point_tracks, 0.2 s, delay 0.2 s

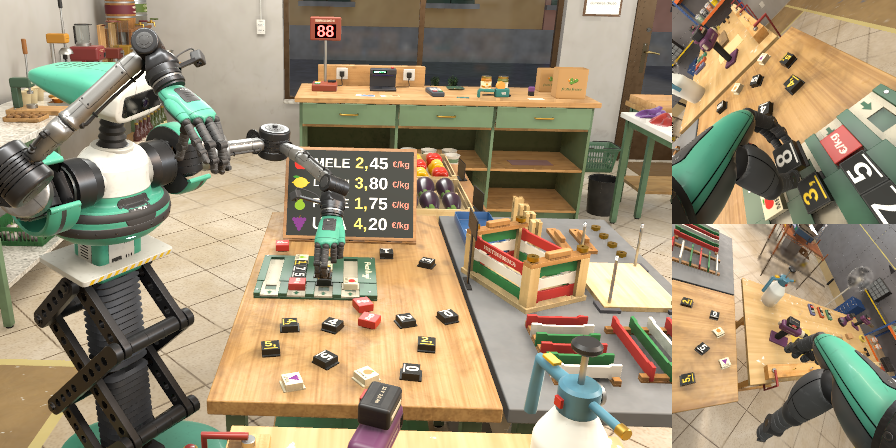R -246 -118 1209, -2 94 35, 82 21 -54, 96, tips 15 -12 123, 21 106 124, 4 106 125, -13 107 122, -28 104 102. L -34 117 1708, -2 94 34, 10 -34 93, 35, tips 15 -23 124, 23 -73 125, 6 -73 125, -10 -43 56, -22 -42 51. Base. Camera 775, 2 -94 -35
0: (197.1, 93.1, 1.167)
1: (178.9, 153.9, 1.240)
2: (223.6, 164.2, 1.178)
3: (0.015, -0.012, 0.123)
4: (0.021, 0.106, 0.124)
5: (0.004, 0.106, 0.125)
6: (-0.013, 0.107, 0.122)
7: (-0.028, 0.104, 0.102)
10: (322.6, 224.7, 1.667)
11: (323.2, 263.9, 1.734)
12: (320.7, 272.4, 1.683)
13: (0.015, -0.023, 0.124)
14: (0.023, -0.073, 0.125)
15: (0.006, -0.073, 0.125)
16: (-0.010, -0.043, 0.056)
17: (-0.022, -0.042, 0.051)
base: (0.000, 0.000, 0.000)

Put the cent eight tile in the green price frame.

0: (197.1, 93.1, 1.167)
1: (178.9, 153.8, 1.240)
2: (223.6, 164.1, 1.178)
10: (322.5, 231.9, 1.654)
11: (322.7, 272.4, 1.713)
12: (322.0, 278.9, 1.676)
13: (0.017, -0.043, 0.119)
14: (0.022, -0.062, 0.123)
15: (0.006, -0.063, 0.122)
16: (-0.011, -0.044, 0.055)
